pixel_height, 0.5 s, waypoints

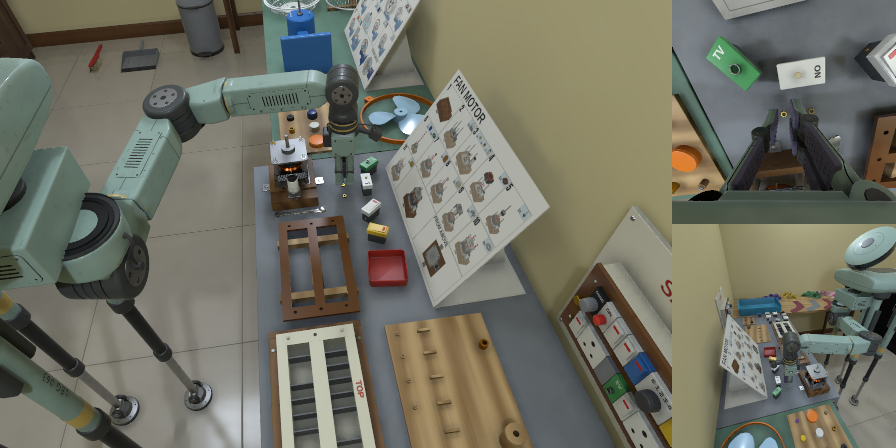R -4 734 802, 0 100 0, -4 0 -100, 14. Base. Camera 770, -3 75 66, 100 4 0

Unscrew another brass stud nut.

R331141130499566500500 B500500500
